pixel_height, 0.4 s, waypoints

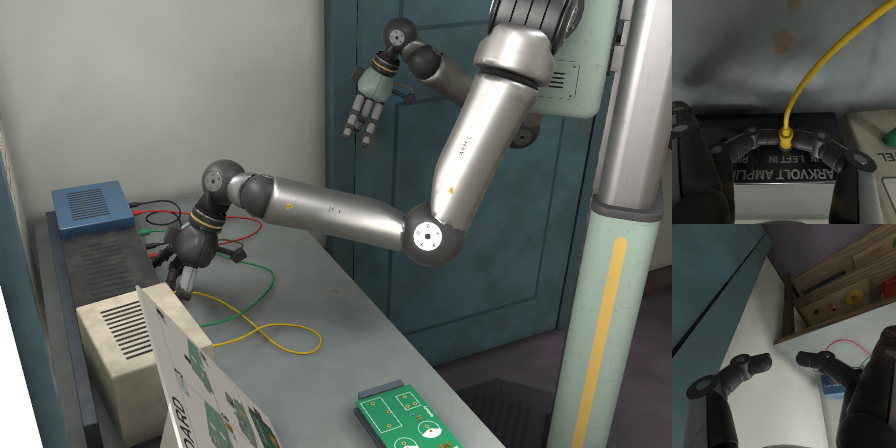R 45 513 1513, -41 91 7, -5 6 -100, 24, tips 0 -22 129, 23 103 129, 0 20 131, -23 102 129. L -291 655 996, -45 87 -21, 34 -5 -94, 7, tips 0 15 127, 23 -100 131, 0 -10 129, -23 -104 128. Base. Camera 691, 0 45 89, 100 0 0

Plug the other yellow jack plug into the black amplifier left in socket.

R354125178500500500499t500500500i500500500m500501500r500500500 L167299037500499500499t500501500i500499500m500501500r500500500
